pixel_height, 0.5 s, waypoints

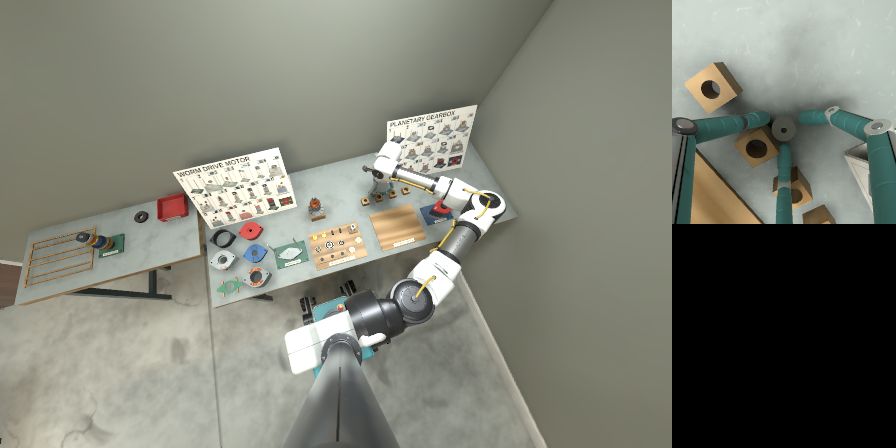R 201 994 552, 0 100 0, 71 0 70, 36, tips 0 -24 199, 21 12 200, -21 13 199. Base. Camera 1008, 0 93 36, 100 0 0

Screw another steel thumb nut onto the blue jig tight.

R376191014500500500489t500508500i491495500m500499500
